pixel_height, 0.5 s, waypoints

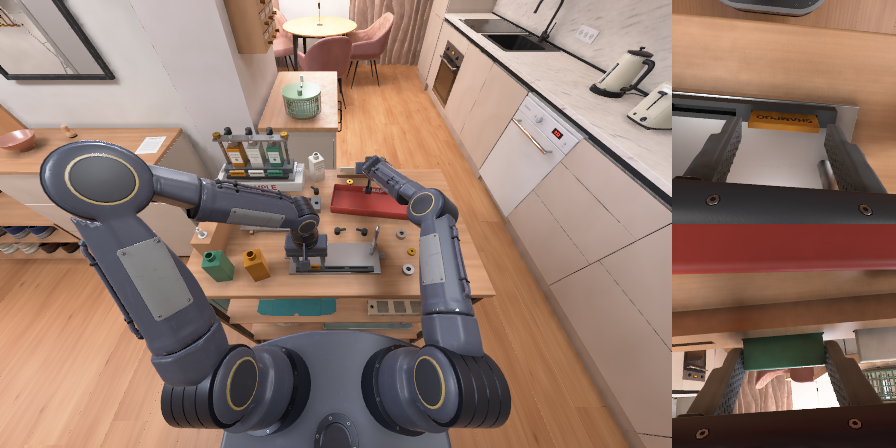R 135 645 805, 0 62 79, -100 0 0, 62. L -79 617 322, 0 100 -1, -100 0 0, 66. Base. Head 0 53. Camera 683, 0 80 60, 100 0 0

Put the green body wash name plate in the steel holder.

R366165047500500500491 L307259076501500500500 E501500
